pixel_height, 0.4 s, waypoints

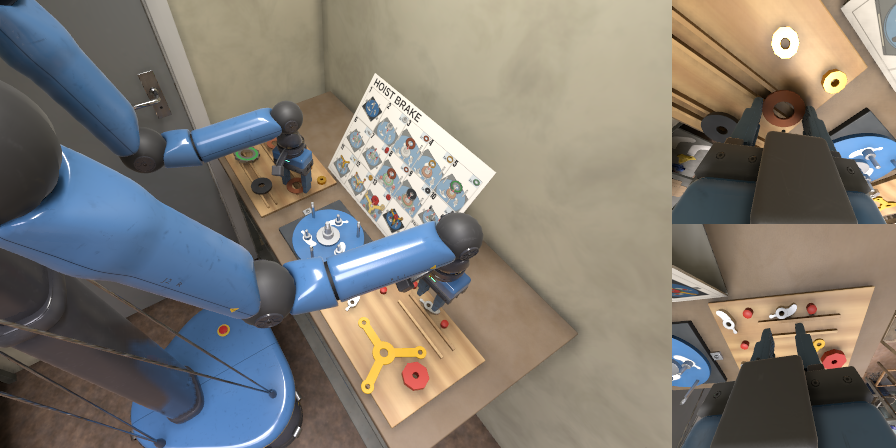R 190 710 334, 0 100 0, 59 0 -81, 32. L -122 760 709, 0 100 0, 88 0 -48, 59. Base. Camera 790, -1 80 60, 100 1 0

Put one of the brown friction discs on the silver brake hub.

R430296081500500500501 L295169089500500500492
